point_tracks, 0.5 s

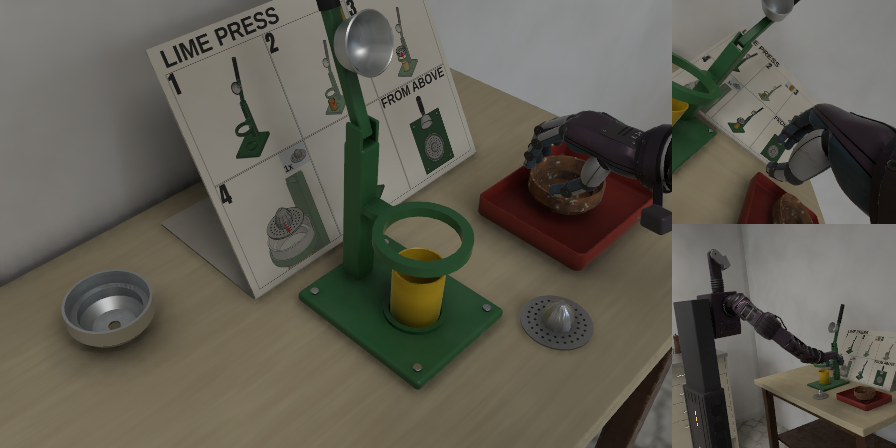R 230 -55 808, -38 38 84, -59 -80 10, 26, tips 13 20 104, 17 59 105, 3 59 106, -11 59 102, -23 61 91. Base. Camera 630, 0 -76 -65
0: (622.8, 117.6, 0.707)
1: (558.4, 189.9, 0.806)
2: (532.3, 156.0, 0.811)
3: (0.013, 0.020, 0.104)
4: (0.017, 0.059, 0.105)
5: (0.003, 0.059, 0.106)
6: (-0.011, 0.059, 0.102)
7: (-0.023, 0.061, 0.091)
base: (0.000, 0.000, 0.000)

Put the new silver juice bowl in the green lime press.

0: (554.3, 127.4, 0.629)
1: (493.3, 206.8, 0.728)
2: (464.6, 169.6, 0.733)
6: (-0.011, 0.060, 0.102)
